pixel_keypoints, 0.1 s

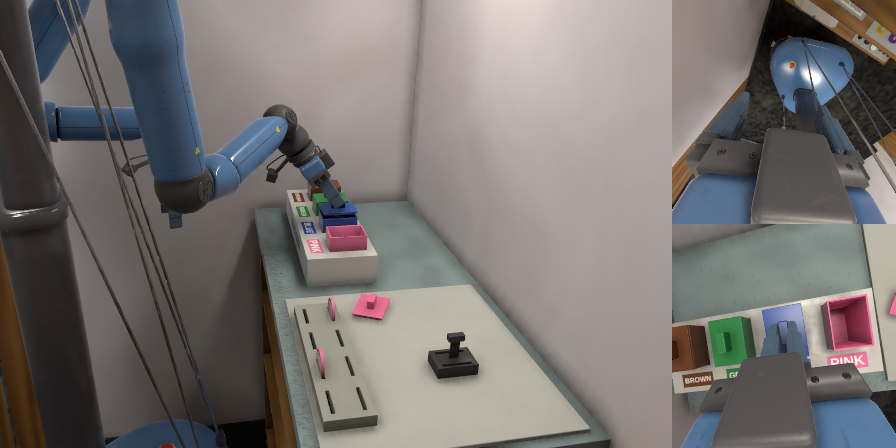R 1 -55 1344, 54 72 43, 19 39 -90, 13. L -400 -21 1423, -2 92 40, 44 36 -82, 94. Base. Camera 617, 2 -92 -40

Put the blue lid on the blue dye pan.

R470408502499465498501470506 L331415500 B500500500
